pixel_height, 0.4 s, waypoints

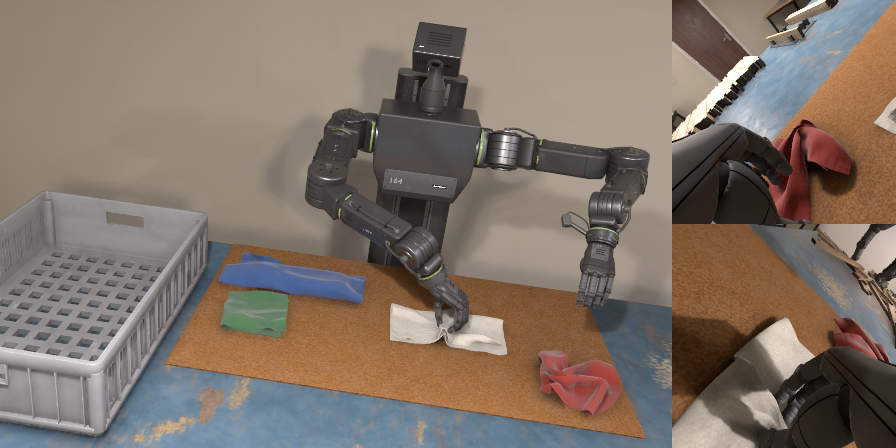R 328 793 1271, 0 100 0, 99 0 -13, 18, tips 13 23 105, 17 59 105, 3 50 106, -11 45 102, -23 47 92. L 589 680 1238, -3 100 -8, 31 9 95, 41, tips 13 -13 104, 18 -66 106, 3 -66 105, -11 -66 102, -23 -67 92. Base. Camera 807, 4 41 91, 99 -10 0

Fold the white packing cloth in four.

R447324010500500500493t500503499i500500500m500492500r500494500l500493499 L581296127500500500499t500500500i500500500m500500500r500500500l499500500 B500500500
